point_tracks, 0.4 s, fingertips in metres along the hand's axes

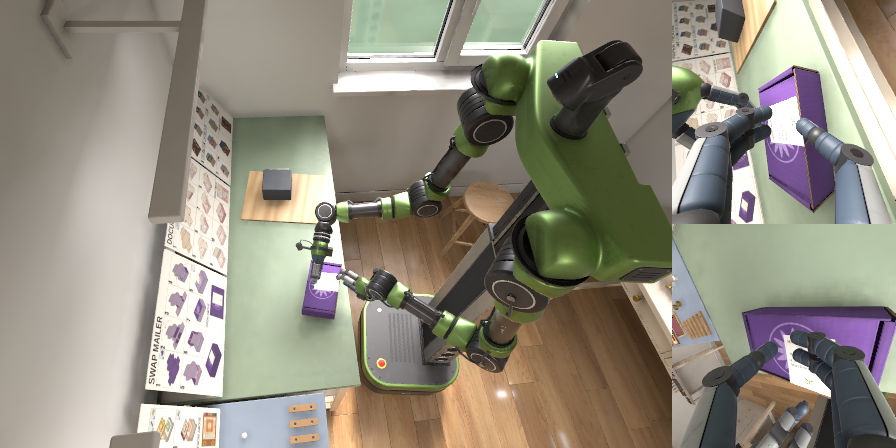R -75 194 1389, -16 88 44, 8 -43 90, 14, tips 0 -16 145, 12 15 147, -12 16 147. L 29 202 1394, -66 -16 73, 47 68 57, 26, tips 0 22 145, 12 -21 147, -12 -21 146. Base. Camera 1387, 6 -52 -85
0: (318.8, 248.2, 1.336)
1: (313.5, 279.3, 1.373)
2: (314.7, 274.0, 1.404)
3 thumb: (0.000, -0.016, 0.145)
4 index: (0.012, 0.015, 0.147)
5 middle: (-0.012, 0.016, 0.147)
10: (366.8, 288.2, 1.306)
11: (345.8, 282.5, 1.407)
12: (340.0, 274.9, 1.381)
13 thumb: (0.000, 0.022, 0.145)
14 index: (0.012, -0.021, 0.147)
15 middle: (-0.012, -0.021, 0.146)
base: (0.000, 0.000, 0.000)

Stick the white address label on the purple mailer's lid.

0: (318.7, 248.1, 1.336)
1: (313.4, 279.1, 1.374)
2: (314.6, 274.0, 1.404)
3 thumb: (0.000, -0.016, 0.146)
4 index: (0.012, 0.016, 0.147)
5 middle: (-0.012, 0.015, 0.147)
10: (365.6, 284.8, 1.317)
11: (343.2, 282.6, 1.413)
12: (337.5, 274.6, 1.389)
14 index: (0.012, -0.021, 0.146)
